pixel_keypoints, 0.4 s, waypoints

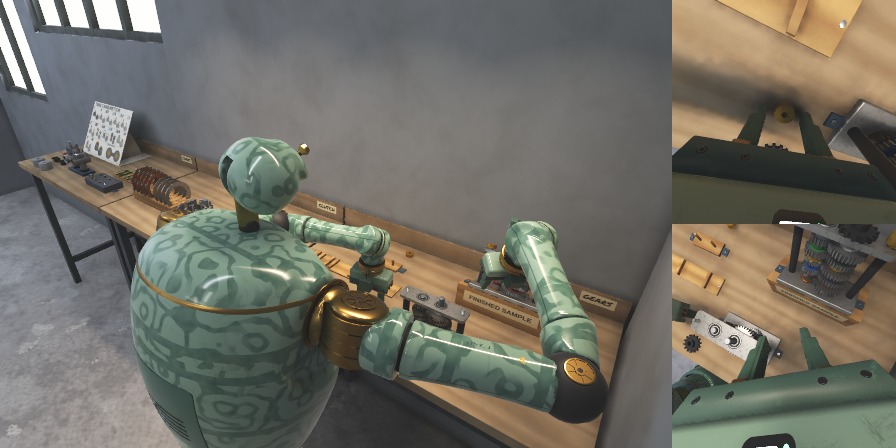R 374 138 964, 1 50 86, 100 -3 1, 44. L 97 229 1168, 1 87 48, 88 22 -42, 46. Base. Camera 1648, -2 -87 -49

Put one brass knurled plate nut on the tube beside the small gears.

R675553500644586500671586500 L534571503544628503522617503 B500500500
